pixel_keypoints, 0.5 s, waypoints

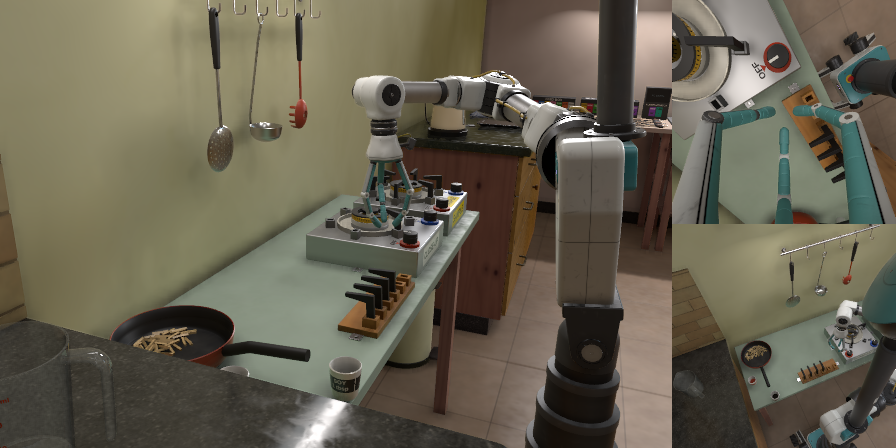R 117 -8 1385, 5 96 29, 11 29 -95, 30, tips 0 -21 199, 19 11 200, -18 11 200. Camera 1357, 1 -95 -31

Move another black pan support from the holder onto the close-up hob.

R548473416554547420546560415t500499500i500500500m500500500
